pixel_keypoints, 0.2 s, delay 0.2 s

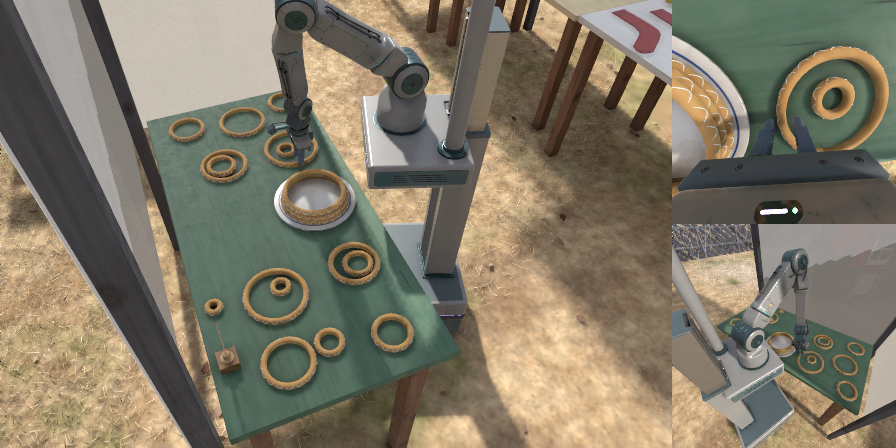R -124 -227 1763, -4 58 81, -36 -77 53, 27. Base. Camera 1207, 0 -66 -75

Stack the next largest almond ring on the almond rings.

R462363504465409504460395504 B500500500
